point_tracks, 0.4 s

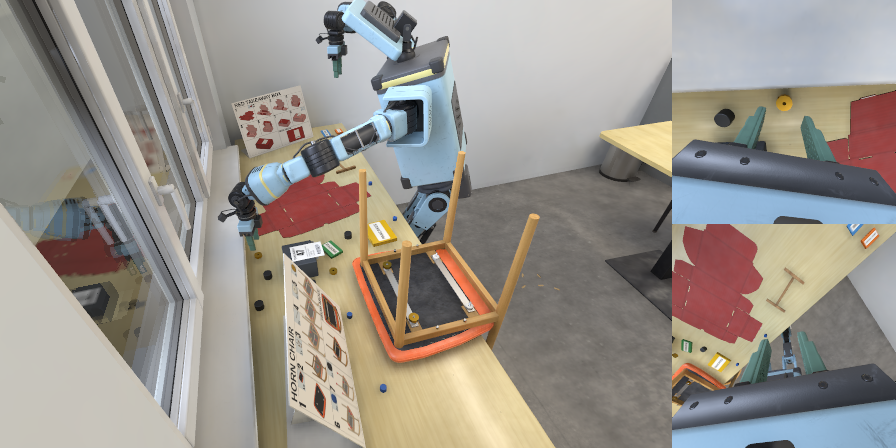R 8 -674 1613, 6 78 62, 30 -61 74, 38. L -303 67 1339, 7 78 62, 3 -62 78, 50. Base. Camera 945, -6 -78 -62
0: (335.2, 42.9, 1.538)
1: (334.9, 74.2, 1.591)
2: (338.8, 70.3, 1.634)
10: (246.3, 215.2, 1.265)
11: (255.3, 234.9, 1.367)
12: (251.3, 247.4, 1.312)
base: (0.000, 0.000, 0.000)

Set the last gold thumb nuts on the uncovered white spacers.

0: (335.2, 42.8, 1.538)
1: (335.0, 74.1, 1.591)
2: (338.8, 70.3, 1.634)
10: (246.8, 216.7, 1.269)
11: (255.7, 236.2, 1.371)
12: (251.8, 248.7, 1.316)
